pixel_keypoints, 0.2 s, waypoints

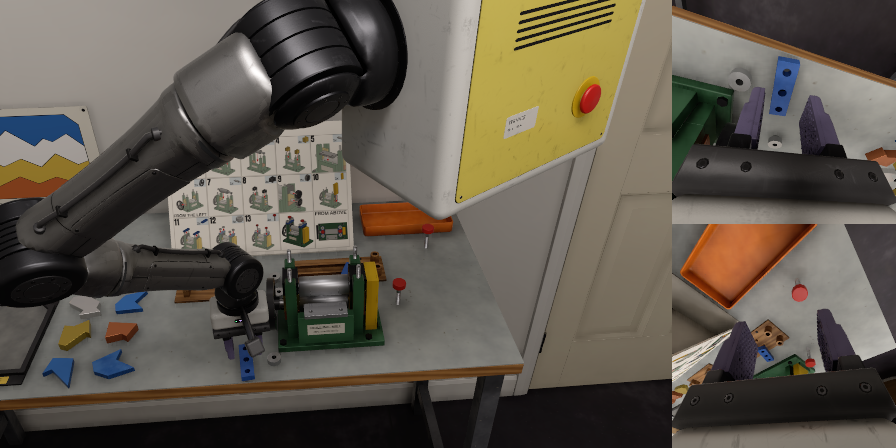R 203 -118 1287, 1 82 57, 90 24 -36, 62. L -164 216 1029, 1 82 58, -98 12 -16, 38. Base. Camera 830, -1 -82 -57

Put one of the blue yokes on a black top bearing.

R594346500572414500607425500 L401612505392689505424682505 B500500500
